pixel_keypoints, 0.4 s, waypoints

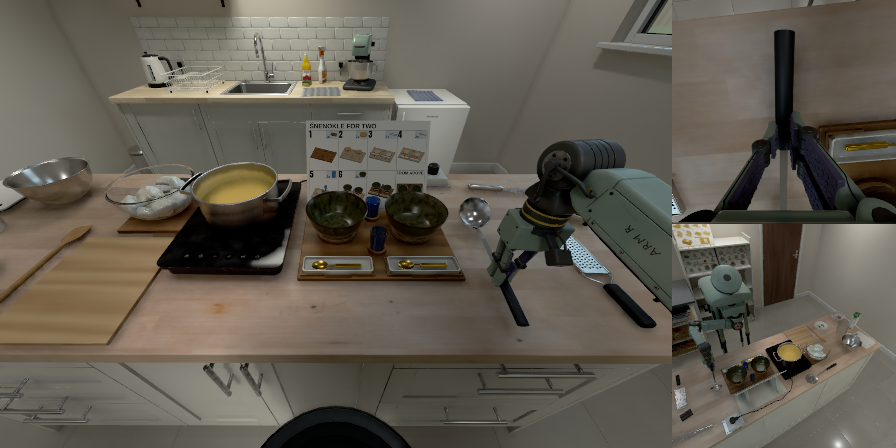R 345 103 508, 0 77 64, -100 -7 7, 12. Base. Head 0 40. Camera 458, 0 -76 -64

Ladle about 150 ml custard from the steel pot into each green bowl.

R665451399636532413625528415
